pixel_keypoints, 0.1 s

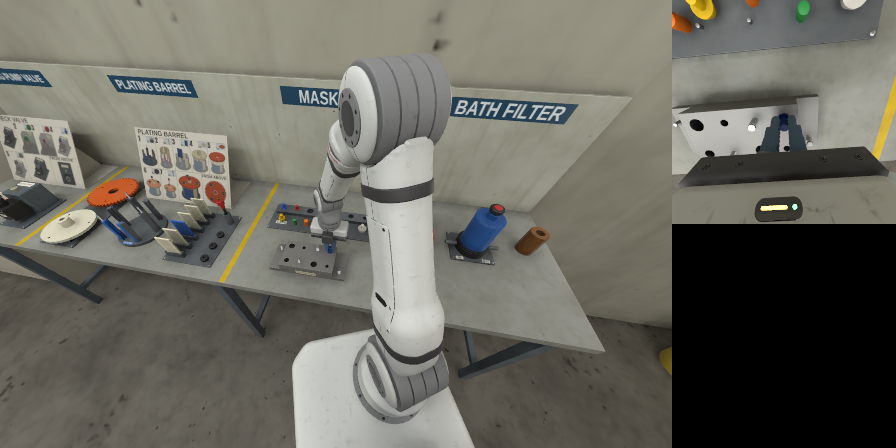R -19 81 768, 0 67 74, 98 13 -12, 11. Camera 694, 0 -67 -74

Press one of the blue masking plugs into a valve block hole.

R493503518491537515497539516
